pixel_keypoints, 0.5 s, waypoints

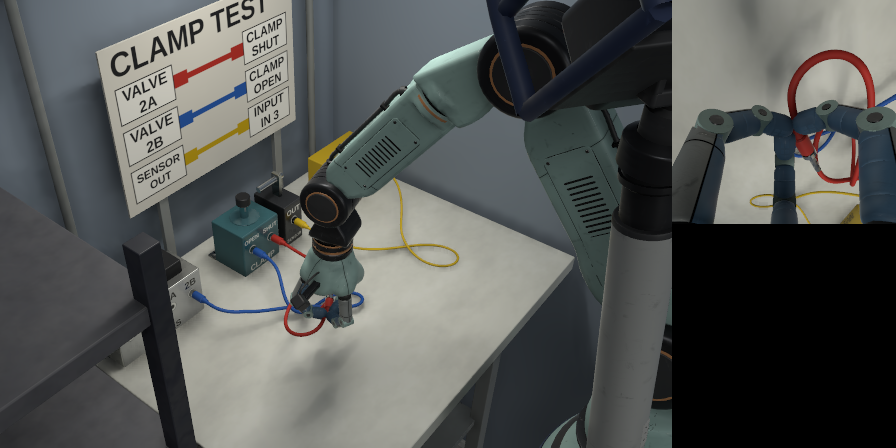R -8 151 1211, -2 77 64, -49 -56 67, 1, tips 0 0 132, 11 11 131, -8 6 131. Base. Camera 954, 0 -79 -62

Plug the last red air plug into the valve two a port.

R408562511421649513403639508t500517485i478483478m519488480 B500500500
